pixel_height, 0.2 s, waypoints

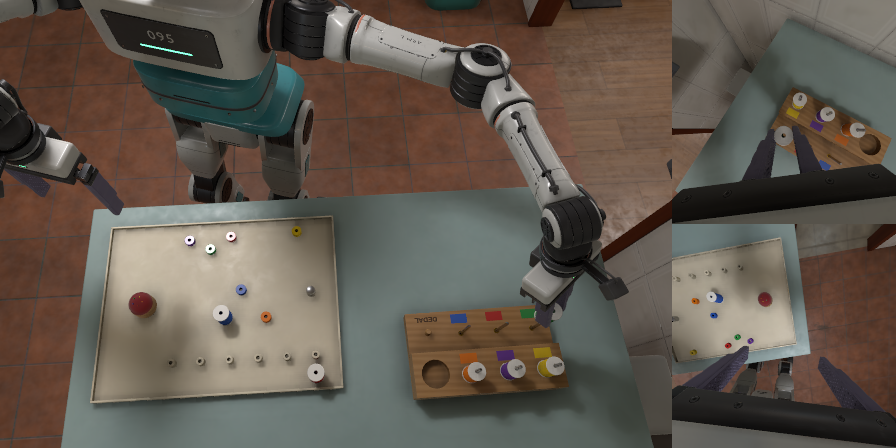R -443 787 378, 0 100 0, -97 0 25, 128. L 371 876 200, 22 94 -25, -75 0 -66, 31. Base. Camera 1030, 0 92 38, 100 0 0

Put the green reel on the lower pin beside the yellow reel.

R078196243500500500500 L554313148499499499497 B500500500
